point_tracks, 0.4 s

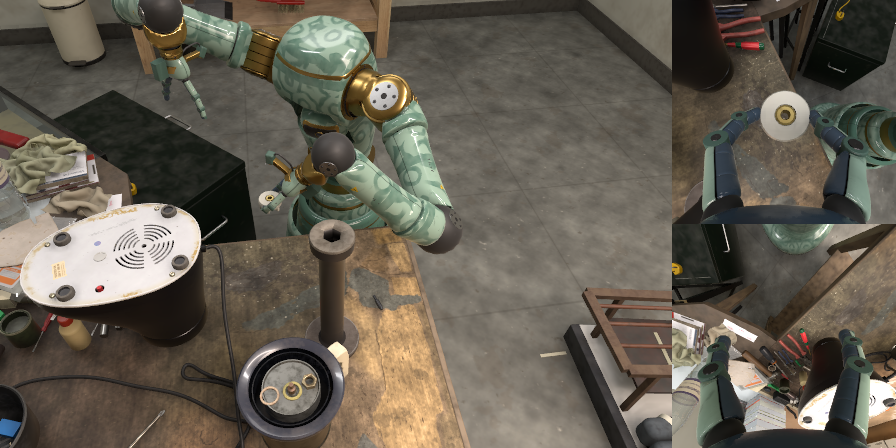R -276 -217 908, -1 69 72, 80 43 -41, 83, tips 0 -50 96, 0 49 97. L -114 -43 871, -63 36 69, 32 -69 65, 35, tips 0 24 96, 0 -22 96. Camera 776, 1 -69 -72
0: (167.8, 41.2, 0.821)
1: (164.5, 94.7, 0.929)
2: (203.2, 113.8, 0.887)
3: (0.000, -0.050, 0.096)
4: (0.000, 0.049, 0.097)
10: (311.2, 168.7, 0.789)
11: (276.0, 188.2, 0.889)
12: (263.3, 208.7, 0.853)
13: (0.000, 0.024, 0.096)
14: (0.000, -0.022, 0.096)

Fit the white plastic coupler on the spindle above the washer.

0: (167.9, 41.1, 0.821)
1: (164.6, 94.6, 0.929)
2: (203.2, 113.8, 0.887)
10: (307.3, 145.6, 0.698)
11: (262.0, 177.8, 0.785)
12: (255.1, 195.1, 0.758)
13: (0.000, 0.013, 0.094)
14: (0.000, -0.006, 0.092)
